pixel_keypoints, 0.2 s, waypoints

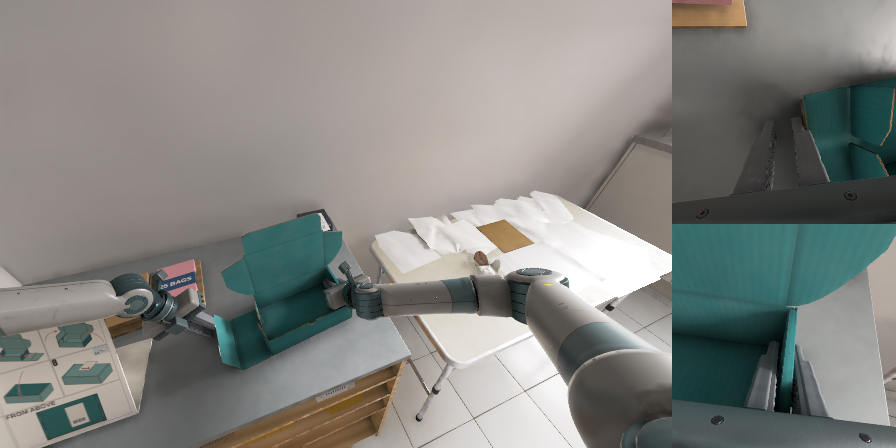R -20 192 873, -39 2 92, 88 -29 38, 14. L -338 294 734, 31 58 75, 81 -57 10, 20. Base. Camera 719, 0 -78 -62

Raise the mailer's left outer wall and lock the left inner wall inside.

R508598505489588506496584502 L348635476390639489376655492 B500500500
